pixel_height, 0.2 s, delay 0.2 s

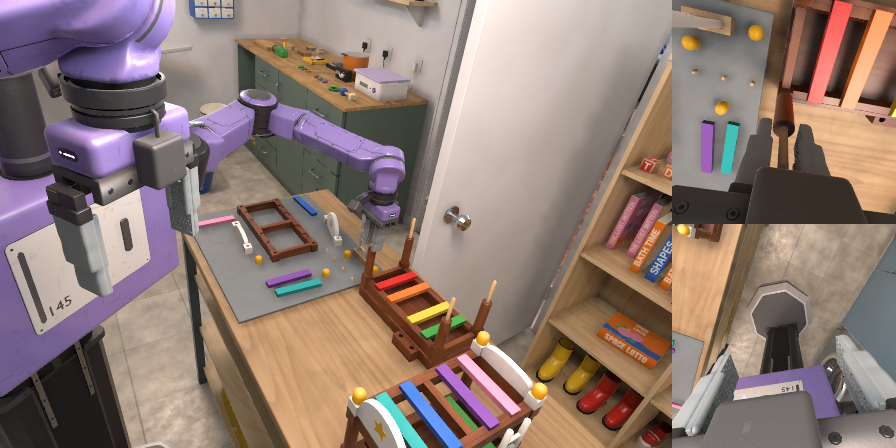R -151 249 324, 0 100 0, -43 0 -90, 94. L 153 619 894, 0 100 0, 52 0 -85, 24. Base. Camera 793, 5 54 84, 100 -10 0

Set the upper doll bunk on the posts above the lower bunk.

R142246544 L376221234500500500500 B500500500
